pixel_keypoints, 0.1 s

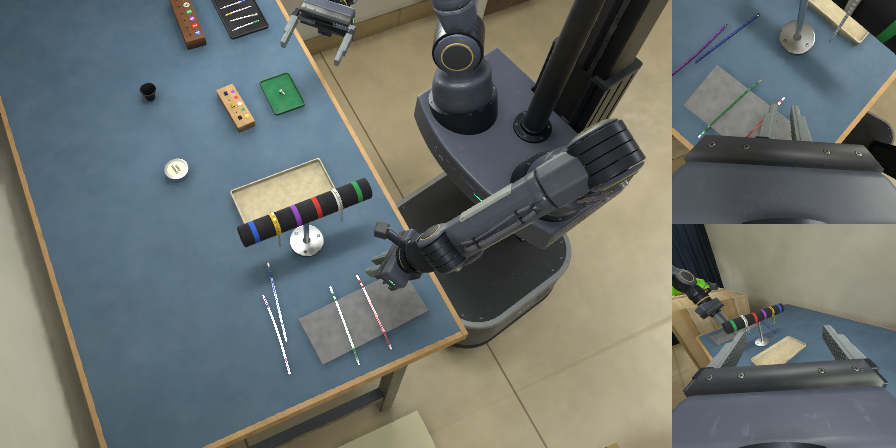R -52 -368 1510, -36 86 -37, -93 -34 11, 110. L 79 86 1443, -49 19 85, 48 -76 44, 18. Camera 1402, 2 -46 -89

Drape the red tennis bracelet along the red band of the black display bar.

R495177500503254500446225500 L574561506544561505536583506
